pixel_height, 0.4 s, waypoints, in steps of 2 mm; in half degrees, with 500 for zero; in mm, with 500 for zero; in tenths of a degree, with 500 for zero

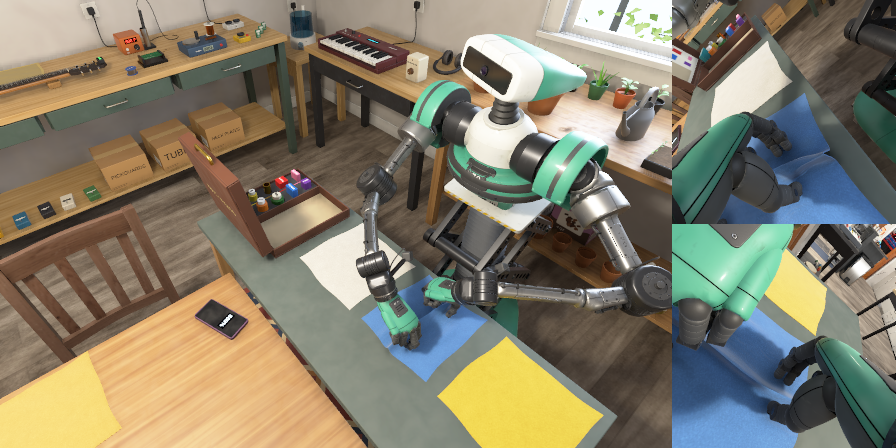R 134 921 563, 0 100 -1, 62 -1 -78, 27, tips 15 25 125, 24 67 126, 6 67 125, -10 40 66, -21 39 60. L 246 920 649, -1 100 0, 62 1 -78, 40, tips 15 -19 125, 23 -75 125, 6 -74 125, -10 -40 66, -21 -39 59. Base. Camera 1717, -3 68 73, 100 4 0

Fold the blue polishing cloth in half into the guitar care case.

R402336396500500500499t499501500i500500500m500500500r500500499l501499499 L439307395500500500499t500500500i501500500m500500500r500500499l499499500 B500500500
